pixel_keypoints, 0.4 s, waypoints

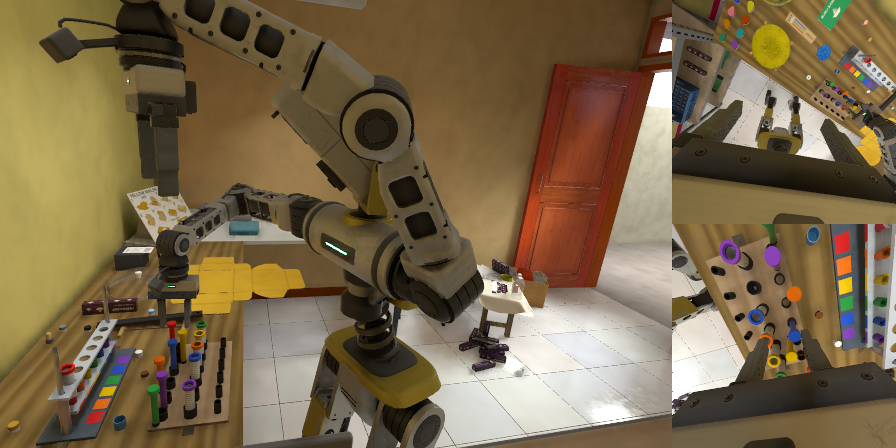R -409 250 951, -7 97 21, -98 -3 -18, 46. L -217 -58 455, -7 96 27, -56 -26 79, 110. Base. Camera 693, 7 -96 -27

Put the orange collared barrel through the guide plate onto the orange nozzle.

R358597540373658547347659547 L316271500 B500500500
